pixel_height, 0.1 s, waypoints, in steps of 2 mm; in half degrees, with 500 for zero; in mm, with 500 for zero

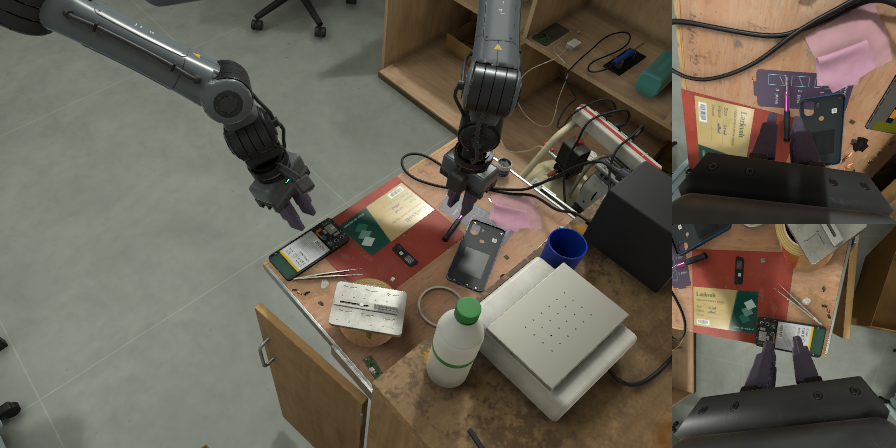R -72 827 635, 32 94 -6, -54 14 -83, 26. L 236 888 710, 0 100 0, 70 0 -71, 22. Camera 1696, -1 80 60, 100 1 0

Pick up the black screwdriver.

R306209442496486491500 L464200404500484500500
